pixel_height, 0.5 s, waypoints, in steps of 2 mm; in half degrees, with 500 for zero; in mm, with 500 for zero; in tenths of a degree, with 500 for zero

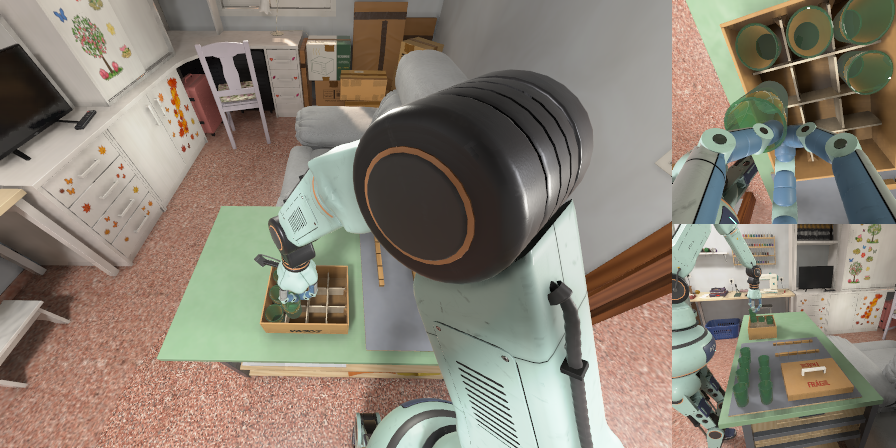R -96 614 270, -7 99 -7, 71 10 69, 0, tips 0 -9 145, 2 4 144, -4 3 145. Base. Camera 1567, 0 77 64, 100 0 0

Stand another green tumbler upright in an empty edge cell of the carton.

R302306437500500501527t500522486i476484477m525483475 B500500500
